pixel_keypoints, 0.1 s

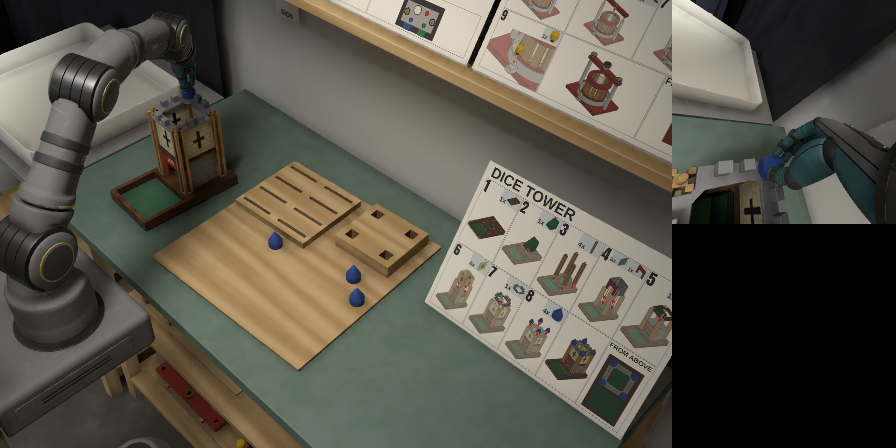R -319 -297 1652, 1 73 68, 6 -68 73, 14, tips 13 26 105, 20 51 105, 5 54 105. Base. Camera 1119, 0 -73 -68

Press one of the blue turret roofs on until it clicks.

R343212498349295496353280499t500498500i500501500m500501500 B500500500
